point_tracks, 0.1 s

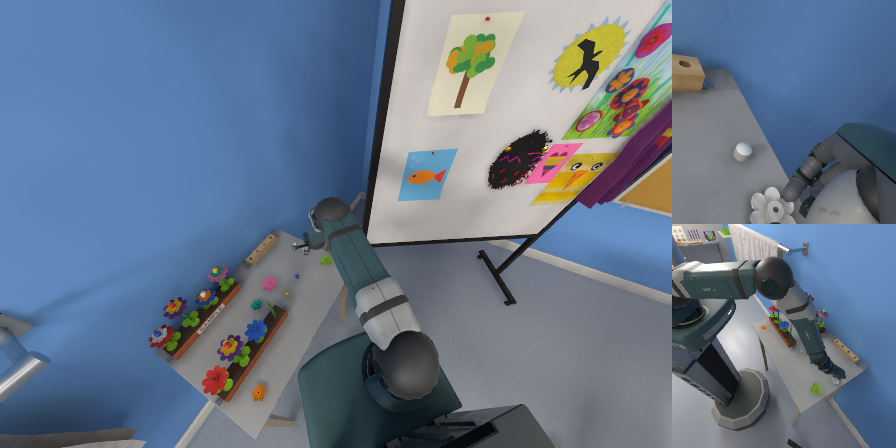R -153 126 1127, -20 68 70, -14 -73 67, 11, tips 18 28 107, 17 65 107, 7 43 74. Base. Camera 962, 0 -67 -74
0: (307.3, 232.4, 1.043)
1: (304.7, 250.5, 1.117)
2: (304.4, 245.5, 1.138)
3: (0.018, 0.028, 0.107)
4: (0.017, 0.065, 0.107)
5: (0.007, 0.043, 0.074)
base: (0.000, 0.000, 0.000)

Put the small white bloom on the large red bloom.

0: (308.3, 232.4, 1.060)
1: (305.6, 250.1, 1.134)
2: (305.3, 245.1, 1.155)
4: (0.017, 0.064, 0.107)
5: (0.007, 0.044, 0.073)
